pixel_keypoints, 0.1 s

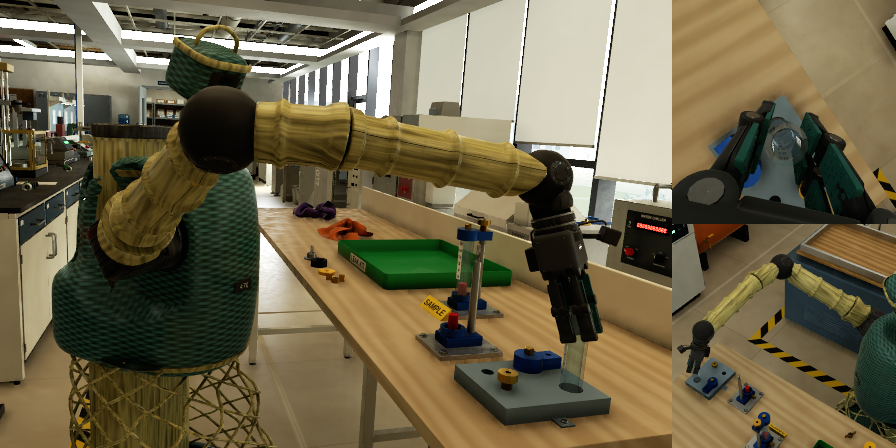R 368 154 833, 23 97 -3, -56 11 -82, 31. Base. Camera 1216, 5 -99 -16

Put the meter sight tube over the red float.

R721532500742645484740650515 B500500500
